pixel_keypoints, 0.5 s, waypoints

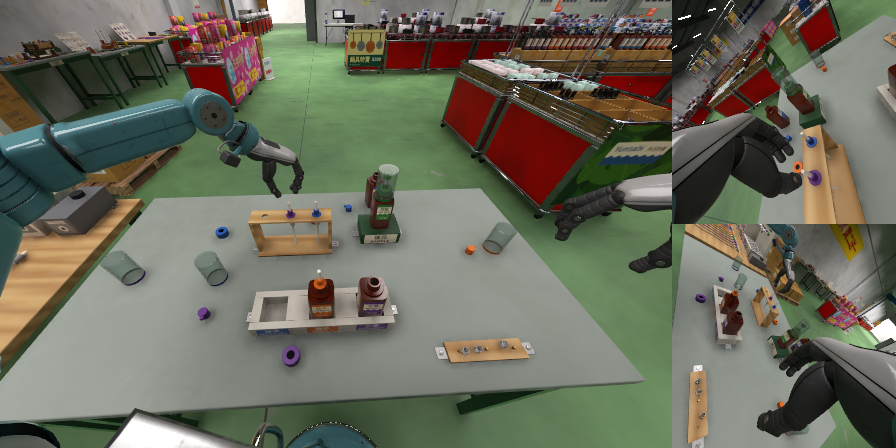R 379 31 320, 0 71 71, -68 -52 52, 68, tips 15 5 124, 23 88 126, 6 88 125. L -123 -84 552, 0 72 70, -84 38 -39, 26, tips 15 -26 125, 24 -67 125, 6 -67 125. Base. Head 12 45. Camera 1339, 0 -71 -70

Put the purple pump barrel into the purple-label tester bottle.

R854422500807561496723506503t500500500i500500500m500500500 L445421593447482585460475577t500499500i500500500m500500500 B500500500
